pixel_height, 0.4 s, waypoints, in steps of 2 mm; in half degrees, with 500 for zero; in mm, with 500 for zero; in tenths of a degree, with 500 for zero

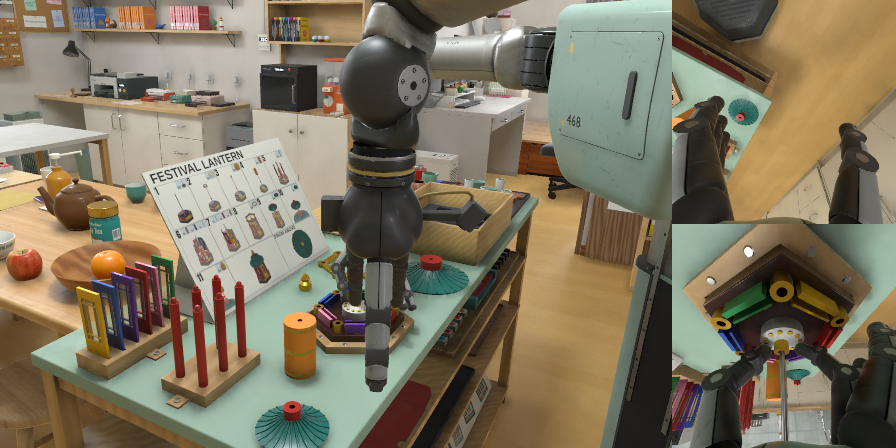R 47 450 886, -20 87 -45, 91 -1 -41, 26, tips 0 -24 145, 23 93 136, 0 21 146, -23 90 140. L 43 273 473, 1 100 -1, -6 0 -100, 126, tips 0 76 145, 23 -74 147, 0 -74 147, -23 -74 147. Base. Camera 1310, 0 33 94, 100 -1 0

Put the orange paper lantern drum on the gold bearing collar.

R364255464500500500499t500500500i500509493m500500500r500513489 L375326518 B500500500
